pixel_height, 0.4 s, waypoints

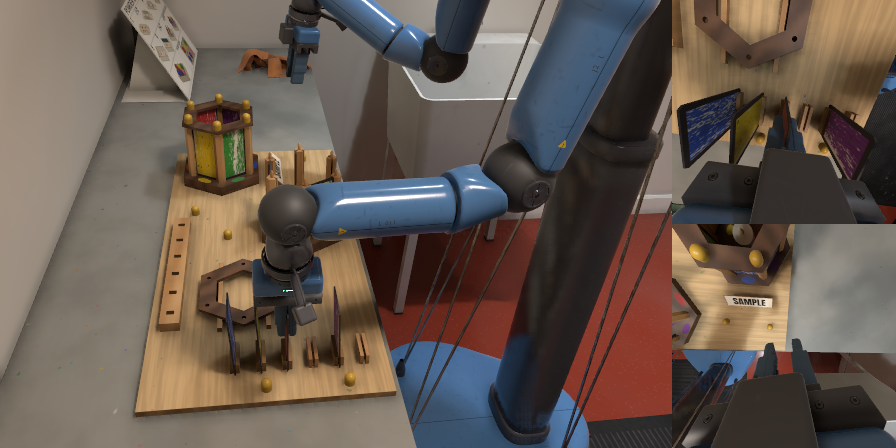R -71 504 1292, -14 99 6, -37 -11 92, 23. L -46 641 641, -2 99 14, 99 0 13, 6. Base. Camera 726, 3 58 82, 100 -4 0

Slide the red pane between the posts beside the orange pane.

R294074222 L284265191499494503494 B500500500
